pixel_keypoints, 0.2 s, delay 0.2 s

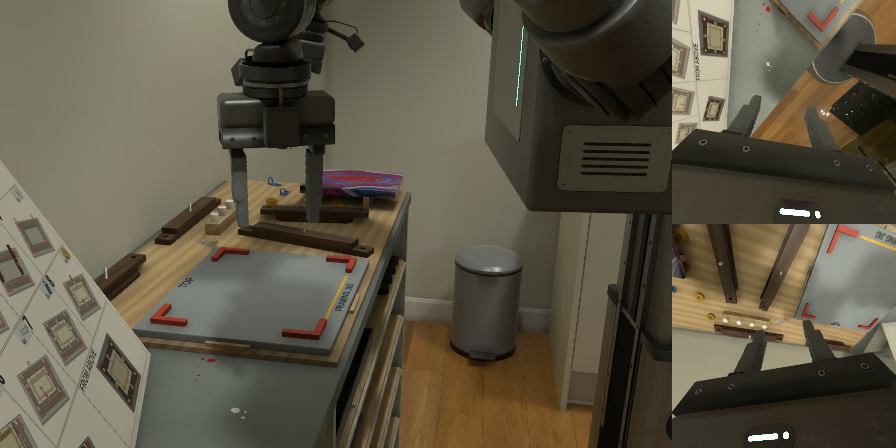R -77 -192 1268, -21 94 27, 26 32 -91, 52. L -60 -13 774, -1 95 32, 97 -7 21, 62. Base. Camera 472, 1 -95 -32

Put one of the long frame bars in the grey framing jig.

R465270514442368503474381524 L439307500 B500500500
